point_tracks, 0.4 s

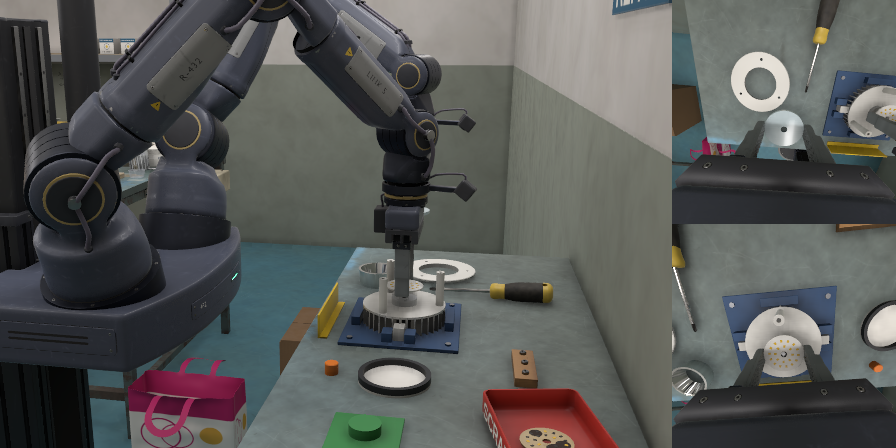R 102 86 1085, 0 97 24, -19 24 -95, 55. L 136 -34 1269, 0 97 24, -19 24 -95, 55. Base. Camera 415, 0 -97 -24
0: (404.8, 202.2, 1.056)
1: (405.5, 272.9, 1.121)
2: (400.6, 288.4, 1.050)
10: (414.2, 135.3, 1.240)
11: (410.5, 208.3, 1.234)
12: (414.2, 199.3, 1.305)
base: (0.000, 0.000, 0.000)

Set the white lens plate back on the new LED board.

0: (404.7, 212.3, 1.060)
1: (405.3, 282.4, 1.123)
2: (400.6, 297.9, 1.055)
10: (414.2, 135.3, 1.240)
11: (410.7, 207.9, 1.236)
12: (414.1, 199.6, 1.302)
